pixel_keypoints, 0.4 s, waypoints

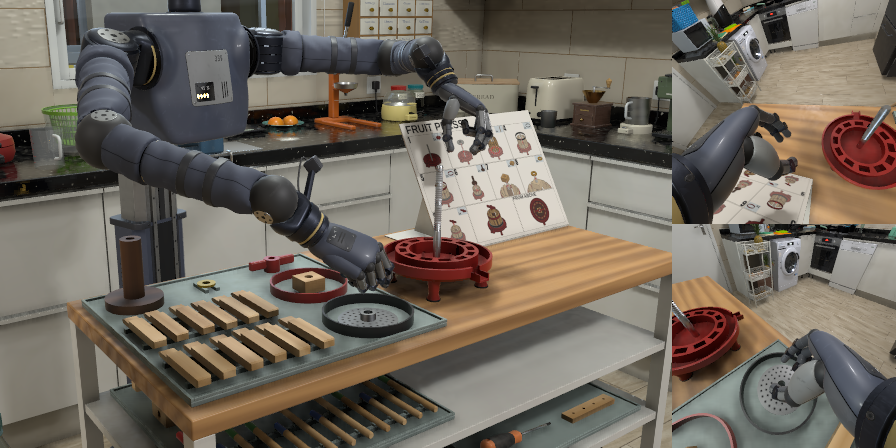R 53 90 1233, 24 65 72, 91 11 -40, 23, tips 15 19 124, 16 72 125, 6 43 73, -10 40 66, -21 39 59. L 258 -158 1547, -13 99 -5, -93 -10 35, 32, tips 15 -23 124, 24 -70 125, 6 -70 125, -10 -40 66, -21 -39 60. Base. Camera 499, 0 -96 -27

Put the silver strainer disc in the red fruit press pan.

R515522503518588503545594502t499499501i500502500m500500501r500501501l500500500 L631296500616382498633384501t500493499i499505499m500505499r500500499l500500499 B500500500
